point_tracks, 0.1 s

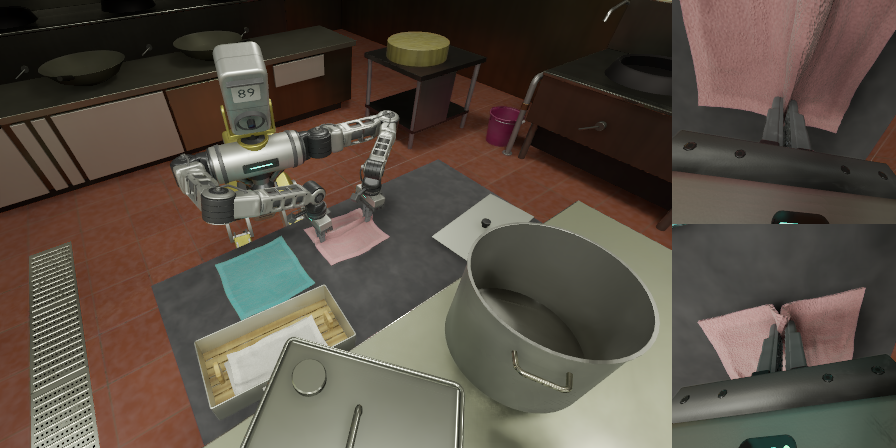R -52 48 1195, 9 69 72, -54 -57 62, 5. L 113 -23 1268, -6 76 65, -54 -57 62, 4. Base. Camera 892, -1 -73 -69
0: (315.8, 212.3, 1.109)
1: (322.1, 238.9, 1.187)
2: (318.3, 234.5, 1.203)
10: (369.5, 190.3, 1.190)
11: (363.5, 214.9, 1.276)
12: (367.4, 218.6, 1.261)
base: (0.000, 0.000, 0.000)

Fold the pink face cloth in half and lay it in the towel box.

0: (315.0, 200.8, 1.075)
1: (321.6, 228.9, 1.153)
2: (317.6, 224.4, 1.169)
10: (370.5, 178.5, 1.156)
11: (364.6, 204.9, 1.240)
12: (367.8, 207.9, 1.228)
